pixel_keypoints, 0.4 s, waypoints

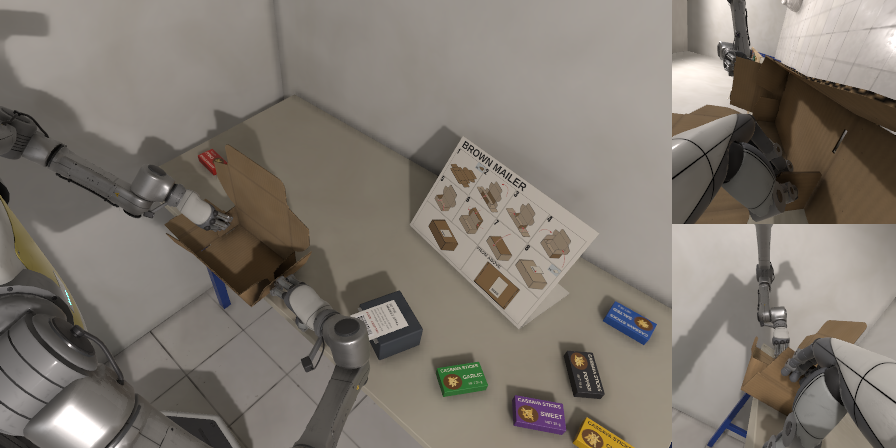R -112 200 1114, -33 26 91, -54 -84 5, 84, tips 10 1 134, 25 101 135, 7 101 135, -11 101 131. L -320 4 1354, 49 24 84, -68 -49 54, 0, tips 16 -33 133, 23 -46 133, 6 -46 132, -11 -52 131. Base. Camera 1890, -1 -68 -73

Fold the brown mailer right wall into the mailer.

R464615501464653501438594501t500500500i500498500m500499500r500499500 L357486502386499502390504502t502464484i493521486m498509495r500500500 B500500500
